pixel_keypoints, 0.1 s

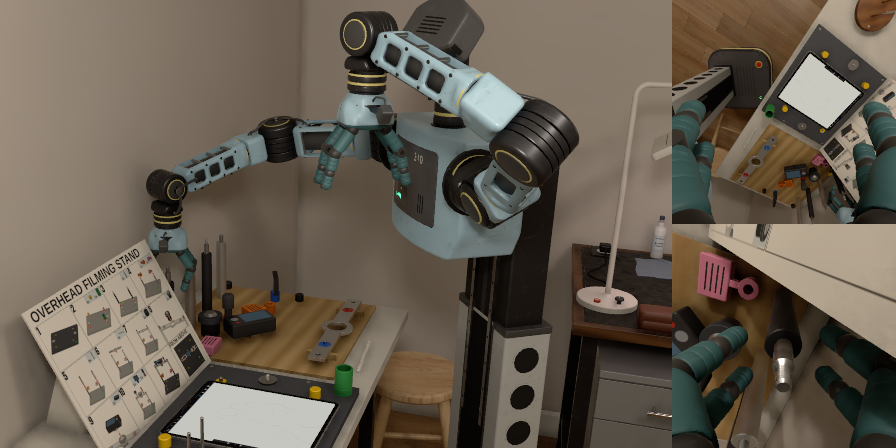R -369 130 1816, -4 95 30, -100 -1 -9, 52, tips 18 -34 131, 19 34 131, -19 33 131, -19 -34 131. L 42 -75 1296, -3 95 30, -95 6 -30, 112, tips 19 66 131, 19 -66 131, -19 -66 131, -19 66 131. Base. Camera 820, 4 -96 -29

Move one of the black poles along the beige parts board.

R332509500346586500321586501t501512500i500488500m500488500r500512500 L529315500 B500500500
